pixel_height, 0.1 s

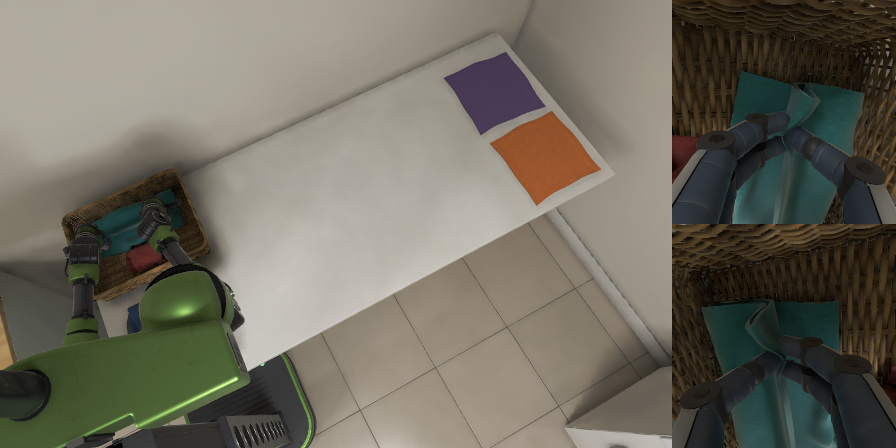R -633 1489 623, -12 96 27, 38 30 -88, 0, tips 0 -11 145, 12 3 146, -12 3 146. L -828 1490 529, -13 96 26, -44 -29 85, 0, tips 0 10 145, 12 -3 146, -12 -4 146. Base. Camera 1560, -3 93 36, 100 3 0

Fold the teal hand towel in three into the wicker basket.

R164213069t500531481i500476486m500476486 L103239069t500468480i500524487m500524486
